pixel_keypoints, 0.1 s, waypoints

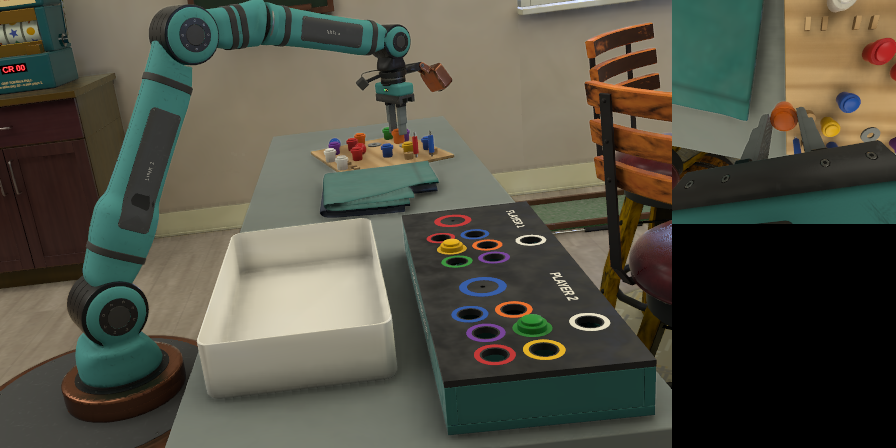R 161 -247 1895, 12 94 32, -49 -22 84, 34. Base. Camera 1238, -12 -94 -32

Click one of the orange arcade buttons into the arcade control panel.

R562277447568350456564349441 B500500500
